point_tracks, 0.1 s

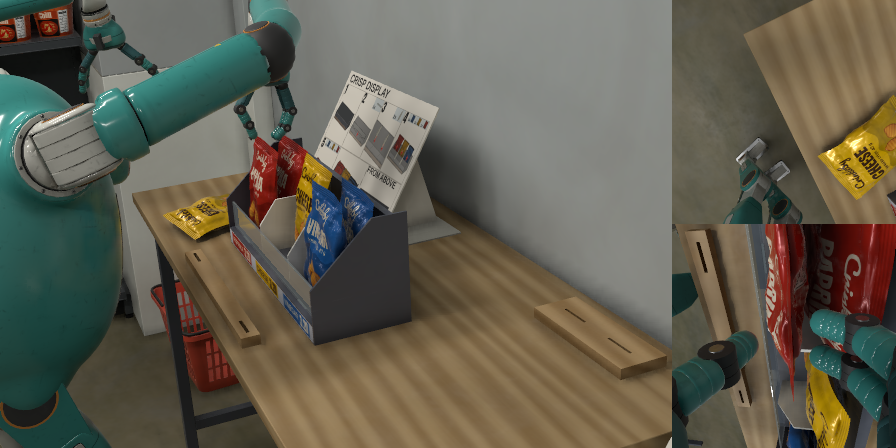R -135 -177 1751, -4 98 20, 93 -4 35, 30, tips 0 -24 146, 12 23 147, -12 23 147. L -476 -313 2032, 18 79 59, 98 -10 -16, 126, tips 0 87 139, 12 -85 140, -12 -85 140. Base. Camera 672, -7 -93 -36
0: (265.5, 66.6, 1.728)
1: (251.6, 130.4, 1.742)
2: (276.7, 130.4, 1.760)
3: (0.000, -0.024, 0.146)
4: (0.012, 0.023, 0.147)
5: (-0.012, 0.023, 0.147)
10: (101.8, 32.0, 1.962)
11: (150.9, 77.3, 2.020)
12: (88.6, 85.6, 2.044)
13: (0.000, 0.087, 0.139)
14: (0.012, -0.085, 0.140)
15: (-0.012, -0.085, 0.140)
base: (0.000, 0.000, 0.000)

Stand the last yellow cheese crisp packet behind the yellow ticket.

0: (265.1, 61.9, 1.725)
1: (251.0, 125.8, 1.739)
2: (276.3, 125.9, 1.757)
10: (102.1, 32.5, 1.962)
11: (151.1, 77.8, 2.021)
12: (88.8, 86.1, 2.044)
14: (0.012, -0.085, 0.139)
